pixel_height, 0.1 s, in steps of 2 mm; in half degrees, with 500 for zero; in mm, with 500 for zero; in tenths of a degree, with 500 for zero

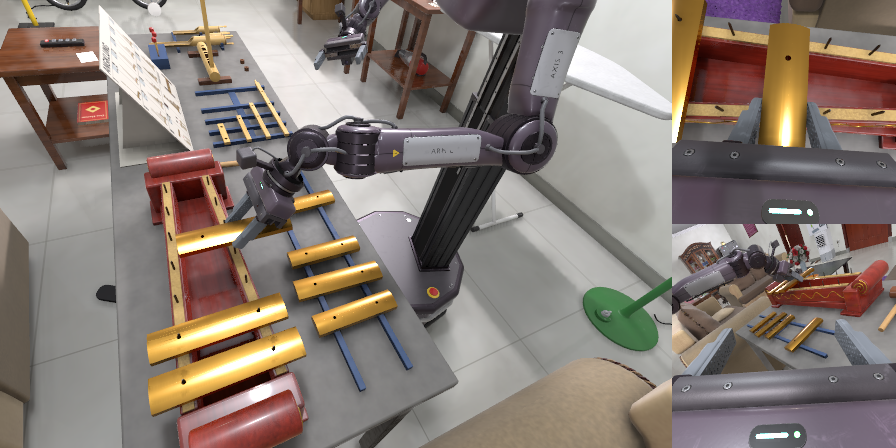R 48 394 973, -24 7 -97, -91 33 25, 110. L -128 491 419, -59 76 -27, -41 0 91, 47. Base. Camera 1345, 8 73 68, 99 -11 0

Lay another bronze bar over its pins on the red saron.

R336061476 L223249429499500501490 B500500500
